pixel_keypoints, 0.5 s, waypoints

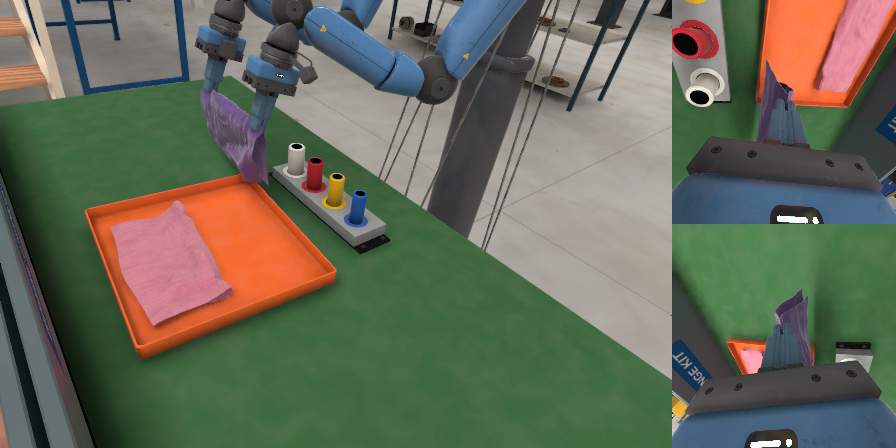R -291 -320 1025, -35 85 40, 73 -3 69, 2. L -157 -202 888, -35 85 40, -73 3 -68, 2. Base. Camera 569, 10 -80 -60

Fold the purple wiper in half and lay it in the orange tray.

R380241402360324406367326402 L433297383408392387415395384 B500500500
